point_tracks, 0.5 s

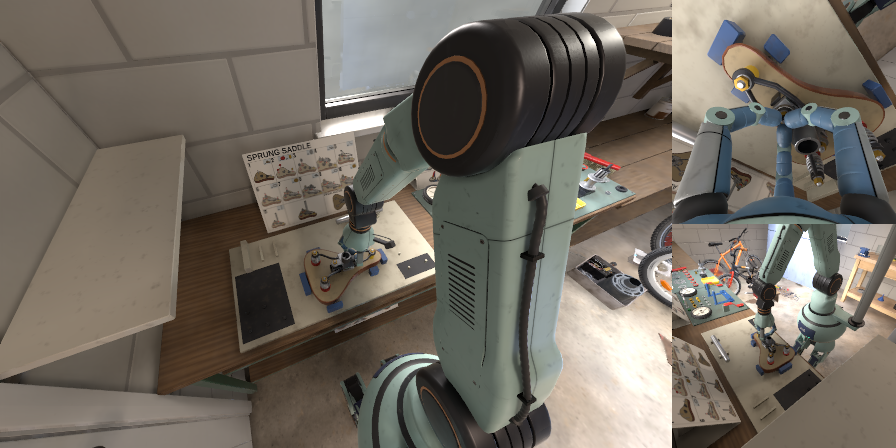R 65 99 711, 1 64 77, -83 44 -36, 7, tips 0 -12 133, 8 5 131, -10 6 133. Base. Head -22 51. Camera 709, 0 -63 -77
0: (358.2, 231.2, 0.619)
1: (358.7, 252.2, 0.716)
2: (352.0, 256.3, 0.707)
3: (0.000, -0.012, 0.133)
4: (0.008, 0.005, 0.131)
5: (-0.010, 0.006, 0.133)
base: (0.000, 0.000, 0.000)
head: (-0.376, 0.886)

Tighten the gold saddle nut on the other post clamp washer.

0: (358.2, 231.5, 0.619)
1: (359.2, 252.9, 0.716)
2: (351.6, 255.9, 0.709)
3: (0.000, 0.006, 0.118)
4: (-0.012, -0.006, 0.110)
5: (0.013, -0.009, 0.109)
head: (-0.375, 0.886)
